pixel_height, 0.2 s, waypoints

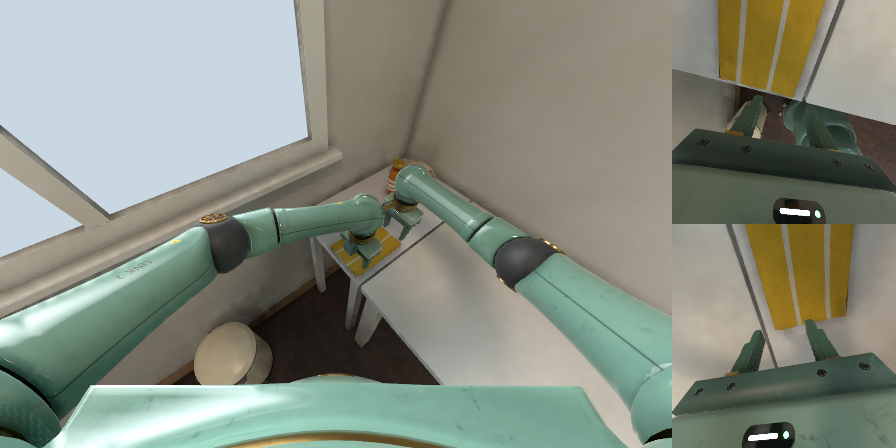R 190 583 432, -1 100 1, -63 -2 78, 58. L 64 583 332, 1 100 4, 63 3 -78, 58. Base. Head 0 52. Camera 681, 0 79 62, 100 0 0

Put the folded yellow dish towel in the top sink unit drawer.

R395234060503500502500 L360261060504501500500 B500500500
